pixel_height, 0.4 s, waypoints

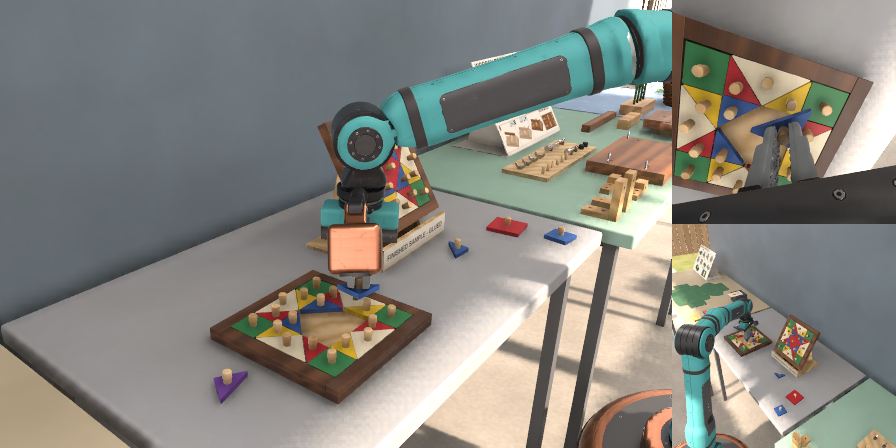R 38 441 830, 0 100 0, 99 0 -11, 11. Base. Camera 526, 0 39 92, 100 -1 0

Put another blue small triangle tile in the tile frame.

R326307071499486500489 B500500500
